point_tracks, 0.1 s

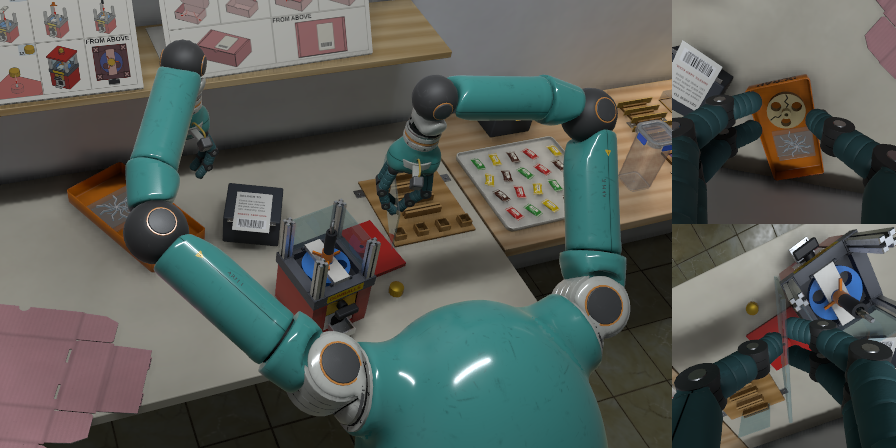R 108 -36 1468, -20 69 70, -98 -12 -16, 0, tips 0 -7 145, 12 7 146, -12 8 146. L -272 -95 1506, -12 70 70, -83 32 -46, 31, tips 0 25 145, 12 -24 147, -12 -24 146. Base. Camera 1318, 12 -70 -70
0: (414.5, 151.6, 1.384)
1: (402.1, 203.3, 1.470)
2: (391.0, 201.8, 1.467)
3: (0.000, -0.007, 0.145)
4: (0.012, 0.007, 0.146)
5: (-0.012, 0.008, 0.146)
10: (183.1, 117.6, 1.421)
11: (170.7, 174.3, 1.494)
12: (196.6, 166.1, 1.517)
13: (0.000, 0.025, 0.145)
14: (0.012, -0.024, 0.147)
15: (-0.012, -0.024, 0.146)
base: (0.000, 0.000, 0.000)

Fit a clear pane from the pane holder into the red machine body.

0: (398.9, 160.8, 1.346)
1: (387.1, 213.5, 1.432)
2: (376.0, 213.4, 1.426)
3: (0.000, 0.007, 0.137)
4: (0.012, -0.004, 0.141)
5: (-0.012, -0.003, 0.141)
10: (183.0, 117.6, 1.421)
11: (170.5, 174.3, 1.494)
12: (196.6, 166.0, 1.517)
13: (0.000, 0.024, 0.145)
